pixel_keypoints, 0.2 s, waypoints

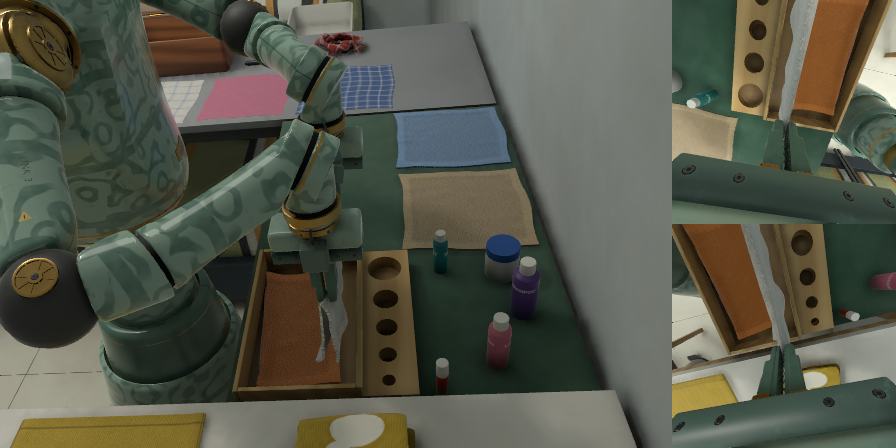R -12 89 806, 12 76 63, 99 -6 -11, 4. L -8 -37 962, 9 77 63, -99 3 10, 4. Base. Camera 1537, -10 -77 -63

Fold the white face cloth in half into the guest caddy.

R477496500482599500497598501 L487368501489465501501465502 B502500500
